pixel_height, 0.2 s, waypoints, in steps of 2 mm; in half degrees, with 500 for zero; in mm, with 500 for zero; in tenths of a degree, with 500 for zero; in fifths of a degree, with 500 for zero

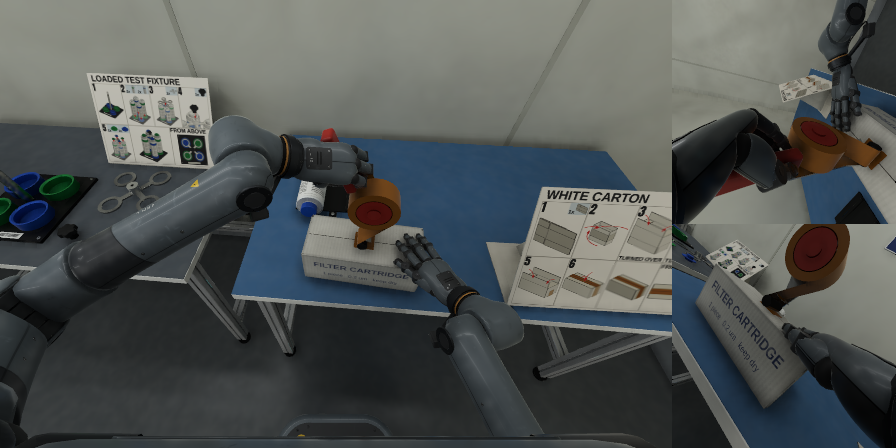R 195 630 323, -13 92 36, -32 -39 87, 30, tips 60 103 74, 33 144 96, 6 154 100, -22 145 95. L 24 377 406, 30 76 58, -95 25 17, 16, tips 20 -30 123, 25 -63 124, 6 -62 122, -14 -59 120. Base. Head 0 52. Camera 1467, 0 78 62, 100 0 0

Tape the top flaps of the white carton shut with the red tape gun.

R415285412494499498485t500500500i499489511m500488512r500497505 L333178544499500501485t504466484i498524489m500507497r500502499 B500500500 E500501
